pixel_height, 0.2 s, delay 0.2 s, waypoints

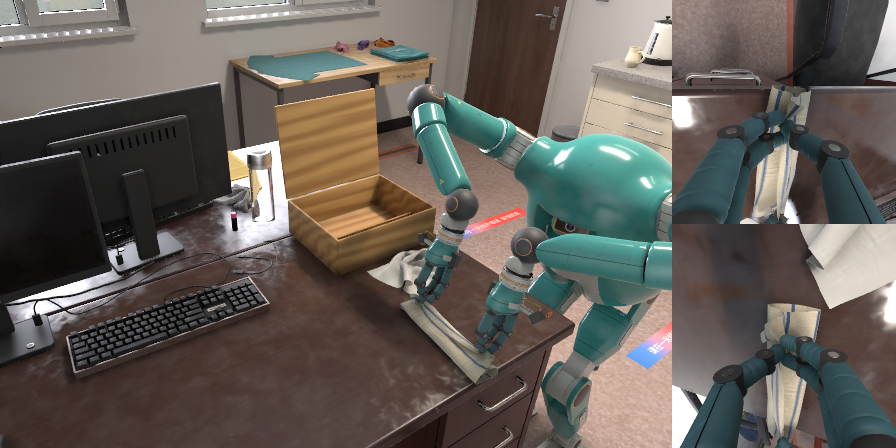R 217 755 950, -27 95 -17, 78 32 54, 0, tips 0 -7 145, 12 3 147, -12 3 147. L 316 756 787, -27 95 -18, -79 -32 -53, 0, tips 0 4 146, 12 -7 148, -12 0 145. Base. Camera 810, 0 51 86, 100 -1 0

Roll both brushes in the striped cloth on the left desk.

R430296043498500503500t500517491i500485492m500487493 L489345042498500504500t500482490i500516493m500508496 B500500500
